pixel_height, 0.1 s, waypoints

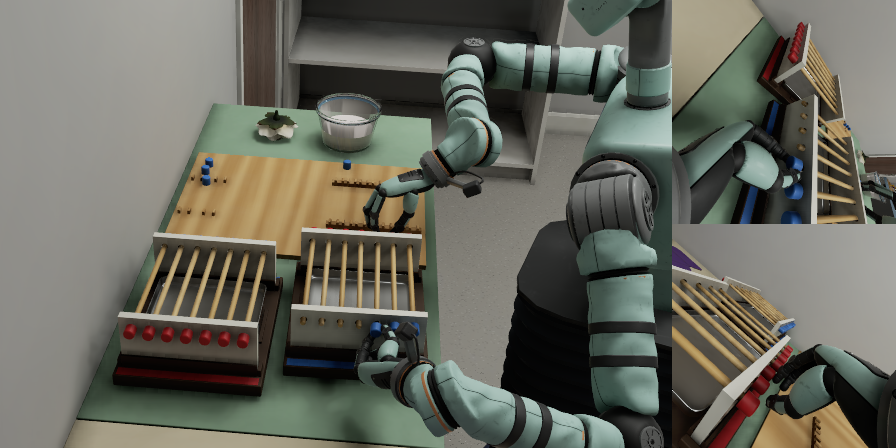R 115 800 1225, -23 96 -18, -97 -24 -3, 14, tips 13 26 105, 20 52 105, 6 53 105. L 95 806 967, 7 0 100, 74 -67 -5, 2, tips 13 -28 104, 14 -50 105, 5 -37 54. Base. Camera 890, 2 54 84, 100 -4 0

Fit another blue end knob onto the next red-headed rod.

R384229090499501499501i500501500m500500500 L377334084500500500498t501495499i501504499m500500501 B500500500
